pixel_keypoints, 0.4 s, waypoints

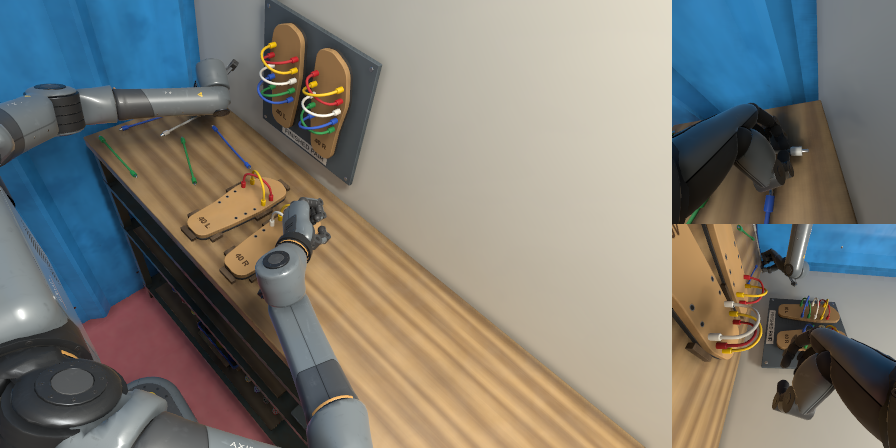R -31 -5 852, 58 -3 81, -41 -88 26, 8, tips 17 29 108, 25 64 109, 6 44 75, -13 40 67. L -380 -331 1221, 9 44 89, 91 32 -25, 0, tips 19 -37 107, 24 -51 109, 6 -44 69, -13 -40 61. Base. Camera 779, 15 -64 -75

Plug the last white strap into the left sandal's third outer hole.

R445498500488506499481484501t500499500i500500500m500500500r500500500 L357286495t501487493i499513492m500500495r500499496 B500500500
